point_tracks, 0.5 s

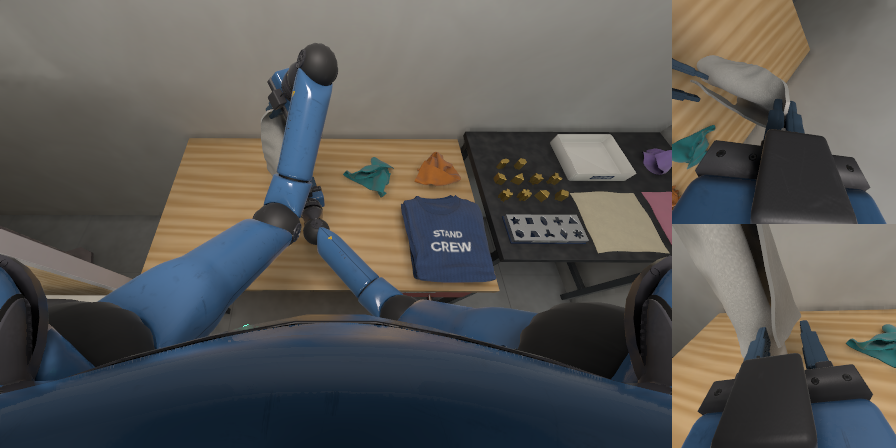R -112 -151 860, -26 -77 58, 97 -23 12, 45. L -162 -295 677, -57 2 82, -44 -85 -29, 7. Base. Head 0 63. Camera 1743, 0 -45 -89
0: (308.4, 203.9, 0.790)
1: (291.7, 179.7, 0.857)
2: (310.8, 175.5, 0.864)
10: (293.0, 89.8, 0.578)
11: (270.2, 105.0, 0.673)
12: (275.4, 115.0, 0.681)
base: (0.000, 0.000, 0.000)
head: (0.001, 1.098)

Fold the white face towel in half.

0: (308.4, 204.0, 0.789)
1: (298.3, 178.3, 0.858)
2: (304.2, 177.0, 0.861)
10: (293.0, 89.7, 0.578)
11: (270.4, 105.3, 0.673)
12: (275.2, 114.6, 0.680)
